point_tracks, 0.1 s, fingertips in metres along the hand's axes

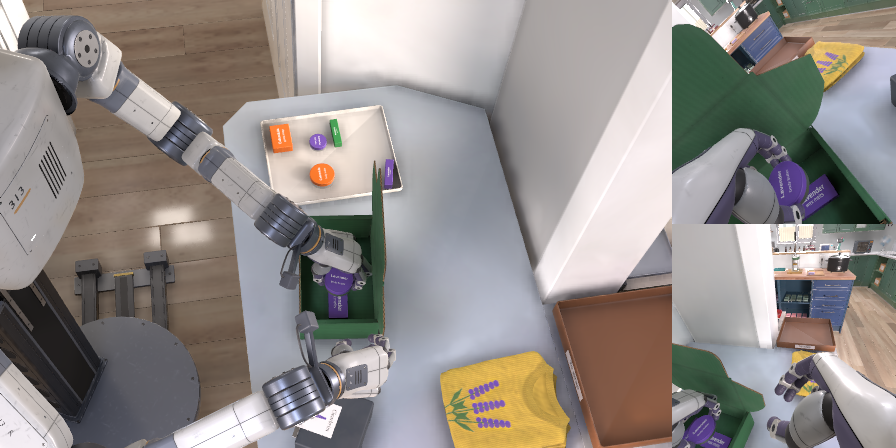R 39 194 1385, -4 -16 99, 100 -1 3, 26, tips 15 26 124, 23 67 125, 6 67 125, -10 40 67, -22 39 60. L 6 107 1622, -2 50 87, -100 -4 -1, 47, tips 15 -15 124, 24 -76 125, 6 -77 125, -10 -43 56, -22 -41 51. Base. Camera 2443, 2 -49 -87
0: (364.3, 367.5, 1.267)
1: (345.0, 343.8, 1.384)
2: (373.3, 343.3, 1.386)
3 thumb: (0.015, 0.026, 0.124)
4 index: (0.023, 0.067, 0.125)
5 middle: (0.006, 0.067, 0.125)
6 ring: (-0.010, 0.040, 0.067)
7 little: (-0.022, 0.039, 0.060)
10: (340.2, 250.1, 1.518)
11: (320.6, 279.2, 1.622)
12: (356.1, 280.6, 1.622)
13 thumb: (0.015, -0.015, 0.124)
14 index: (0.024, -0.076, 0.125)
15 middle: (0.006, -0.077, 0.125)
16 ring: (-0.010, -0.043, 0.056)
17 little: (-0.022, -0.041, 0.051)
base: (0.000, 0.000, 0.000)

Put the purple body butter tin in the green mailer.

0: (364.3, 367.3, 1.267)
1: (345.1, 343.6, 1.384)
2: (373.3, 343.1, 1.386)
4 index: (0.023, 0.067, 0.126)
6 ring: (-0.010, 0.040, 0.066)
7 little: (-0.021, 0.039, 0.060)
10: (339.9, 268.0, 1.538)
11: (325.0, 296.2, 1.641)
12: (352.3, 296.0, 1.643)
13 thumb: (0.016, -0.029, 0.122)
14 index: (0.023, -0.069, 0.124)
15 middle: (0.006, -0.069, 0.123)
16 ring: (-0.010, -0.042, 0.056)
17 little: (-0.021, -0.041, 0.051)
